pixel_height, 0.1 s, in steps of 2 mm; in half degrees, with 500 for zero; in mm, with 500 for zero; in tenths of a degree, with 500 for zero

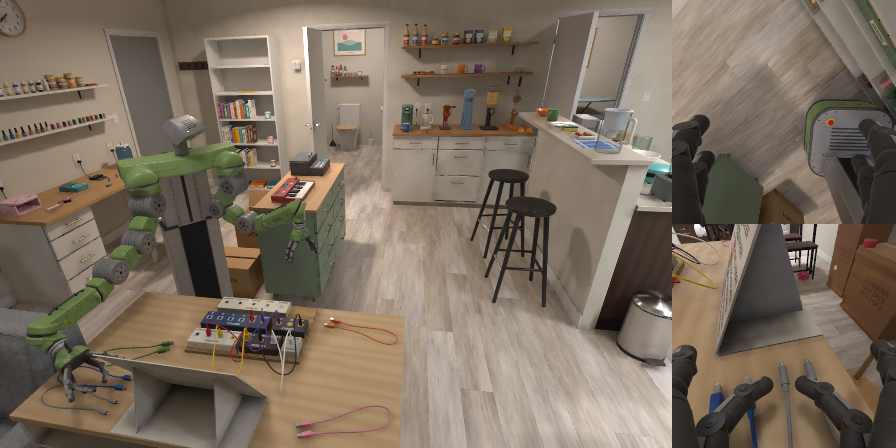R -780 914 839, 80 47 -37, -42 0 -91, 126, tips 18 -83 143, 18 82 143, -18 18 147, -18 -18 146. L -204 922 1614, 0 100 0, -80 0 -60, 126, tips 18 74 147, 18 -74 147, -18 -74 147, -18 74 147. Base. Camera 1775, -2 43 90, 100 4 0

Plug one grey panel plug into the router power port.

R098381430500500500500t500500500i500501499m500500500r500500499 L301253427500500500500
